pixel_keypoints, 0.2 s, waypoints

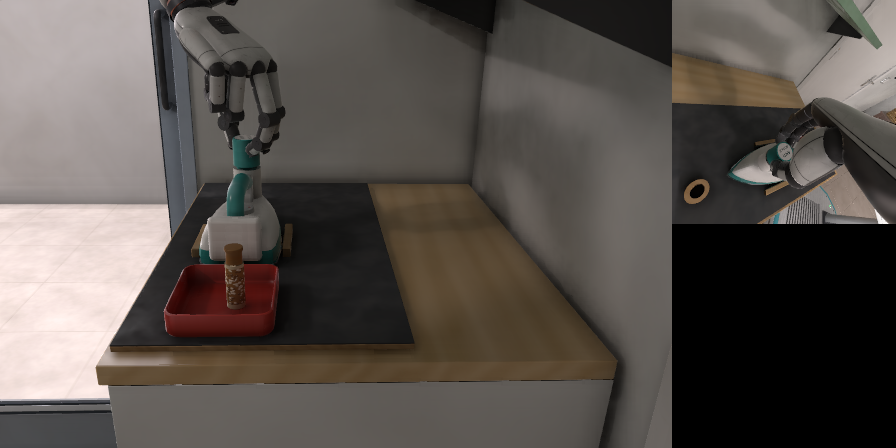R -138 -129 878, -1 93 37, 78 24 -58, 31, tips 22 42 176, 33 93 178, 8 95 177, -14 61 80, -31 59 72. Base. Camera 1157, 1 -93 -36

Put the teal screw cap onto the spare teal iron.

R404253501400371497416378504t500499500i500501500m499500500r500500500l501499500 B500501500
